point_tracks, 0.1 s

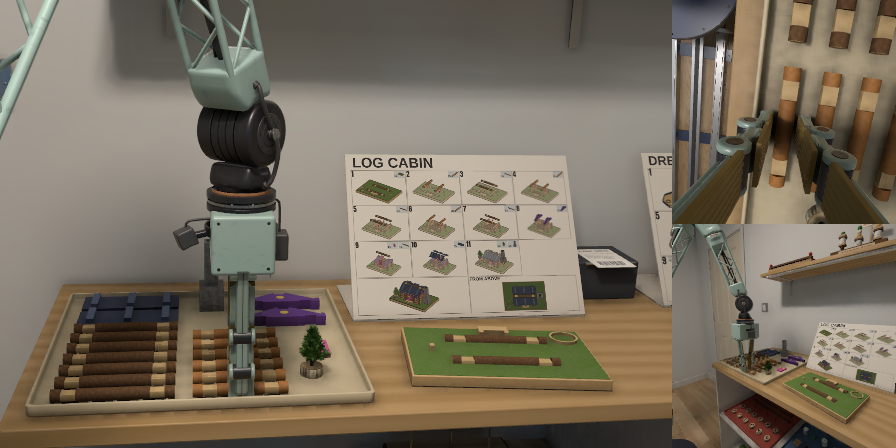R -130 209 1181, -3 97 24, -16 -25 96, 27. Base. Camera 1355, 3 -97 -25
0: (240.0, 292.7, 1.152)
1: (240.4, 383.4, 1.159)
2: (238.7, 369.1, 1.203)
base: (0.000, 0.000, 0.000)

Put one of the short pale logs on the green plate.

0: (239.3, 292.8, 1.151)
1: (240.1, 380.9, 1.166)
2: (239.0, 371.4, 1.196)
